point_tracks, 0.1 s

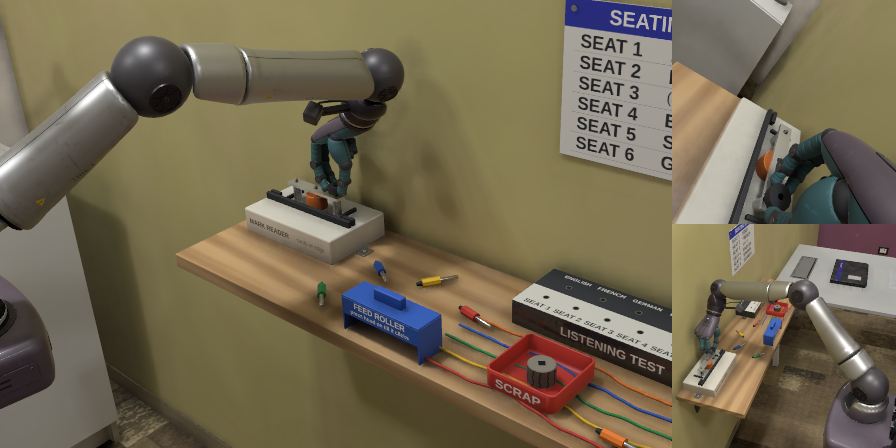R -1 -64 1462, 8 89 45, -58 -32 74, 18, tips 15 29 124, 24 62 125, 6 62 125, -10 42 56, -22 42 51. Base. Camera 701, -8 -89 -45
0: (328.3, 114.7, 1.408)
1: (341.1, 187.3, 1.448)
2: (327.5, 180.4, 1.476)
3: (0.015, 0.029, 0.124)
4: (0.024, 0.062, 0.125)
5: (0.006, 0.062, 0.125)
6: (-0.010, 0.042, 0.056)
7: (-0.022, 0.042, 0.051)
base: (0.000, 0.000, 0.000)

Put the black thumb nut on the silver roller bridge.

0: (328.3, 115.7, 1.409)
1: (335.6, 187.5, 1.453)
2: (332.6, 181.9, 1.474)
3: (0.016, 0.042, 0.120)
4: (0.023, 0.056, 0.123)
5: (0.006, 0.057, 0.123)
6: (-0.011, 0.043, 0.056)
7: (-0.021, 0.041, 0.051)
